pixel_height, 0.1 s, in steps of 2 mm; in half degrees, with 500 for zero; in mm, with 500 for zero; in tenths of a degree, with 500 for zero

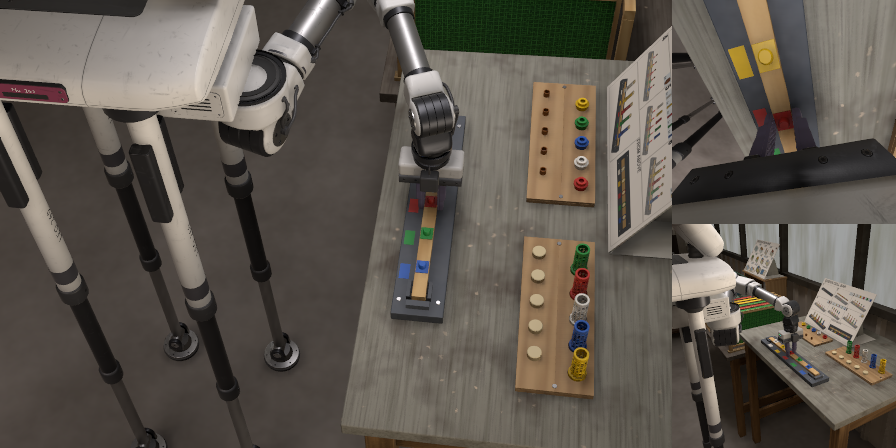R 74 1436 1187, 0 100 -1, 99 0 -16, 23. Base. Camera 2352, -6 78 62, 100 7 0

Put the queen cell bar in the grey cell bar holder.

R430202456501500500490 B500500500
